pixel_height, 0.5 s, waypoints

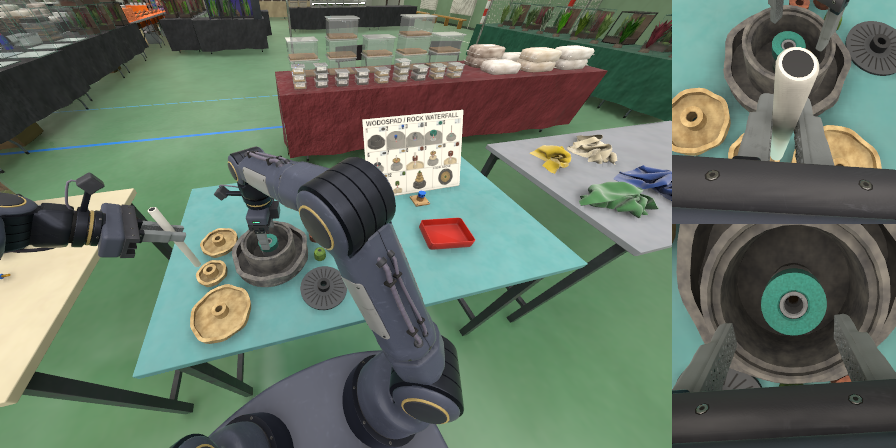R -195 492 416, -4 100 -2, -6 2 100, 74. L -353 382 326, 62 64 45, 59 0 -81, 15. Base. Head -21 47. Camera 606, 0 73 68, 100 0 0

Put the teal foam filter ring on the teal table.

R264232111503504495500 L170235225500500500487 B500500500
